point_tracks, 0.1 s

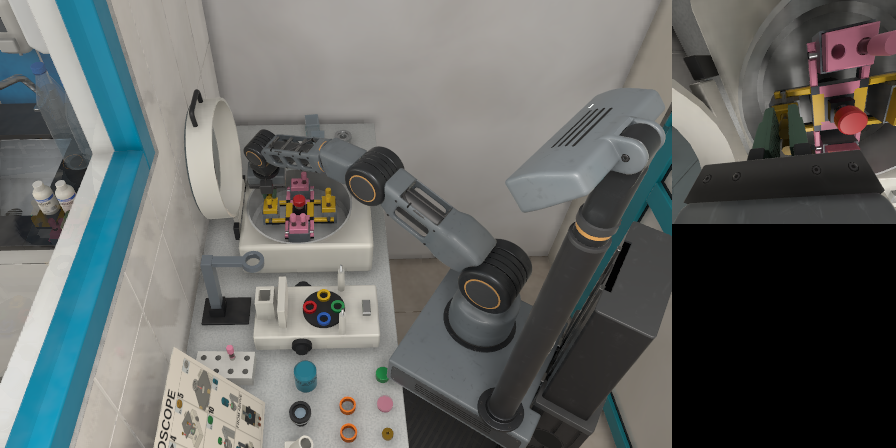R -180 -91 1526, -1 49 87, 100 -2 2, 14. Base. Camera 1228, 0 -67 -75
0: (264.4, 164.0, 1.422)
1: (262.6, 189.8, 1.526)
2: (275.0, 189.7, 1.526)
base: (0.000, 0.000, 0.000)

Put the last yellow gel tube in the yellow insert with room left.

0: (264.4, 164.4, 1.423)
1: (259.8, 190.2, 1.527)
2: (277.7, 190.0, 1.528)
